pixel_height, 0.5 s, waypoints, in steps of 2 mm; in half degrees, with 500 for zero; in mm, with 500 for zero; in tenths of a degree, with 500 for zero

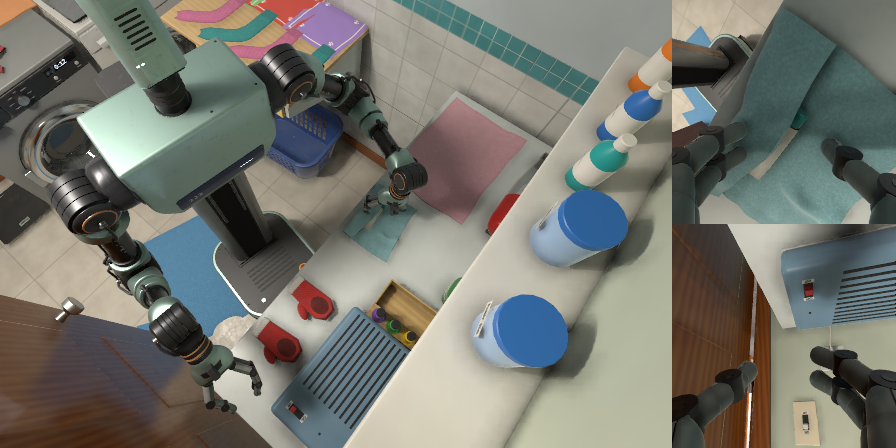R -208 939 -43, 49 64 -59, 76 0 64, 45, tips 0 -32 145, 12 31 146, -12 30 146. L 144 1139 497, -23 97 2, 97 23 -7, 64, tips 0 41 145, 12 -40 147, -12 -40 147. Base. Camera 2033, 0 93 37, 100 0 0

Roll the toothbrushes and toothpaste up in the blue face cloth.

R242396547500500500501t500500500i500500500m500501500 L380210443500500500501t500500500i500500500m500500500 B500500500
